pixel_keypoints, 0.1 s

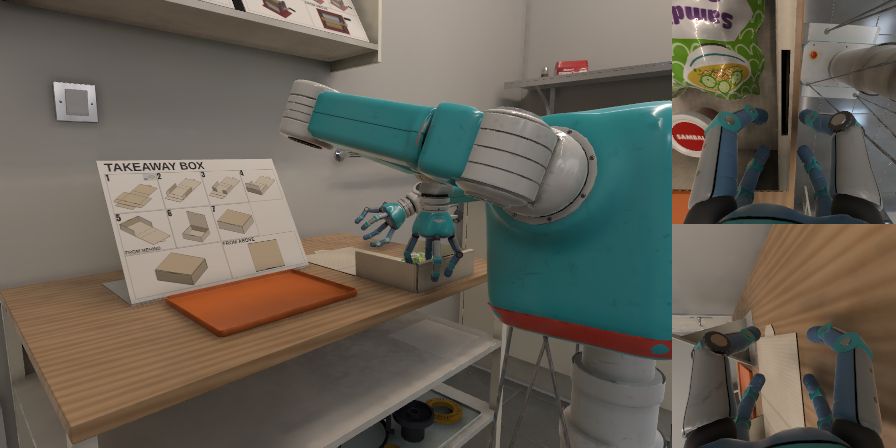R 89 24 1296, -85 52 -10, 51 78 -36, 69, tips 0 -42 123, 41 0 123, 0 41 123, -41 0 123. L 197 97 897, 0 99 16, 100 1 -5, 50, tips 0 31 123, 32 0 123, 0 -32 123, -32 0 123. Base. Camera 275, 0 -99 -16

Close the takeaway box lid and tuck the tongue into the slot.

R562480500t500500500i500500500m500500500r500500500 L596483500606569501582569500t500488500i489500500m500512500r512500500
